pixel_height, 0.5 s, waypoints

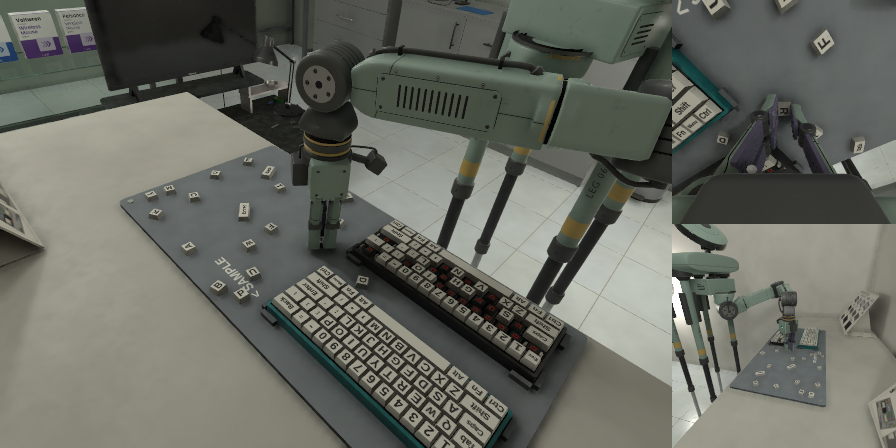R 10 409 485, 0 100 0, -17 0 99, 15. Camera 440, 5 62 78, 100 -8 0

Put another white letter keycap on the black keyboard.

R328221061500486500498
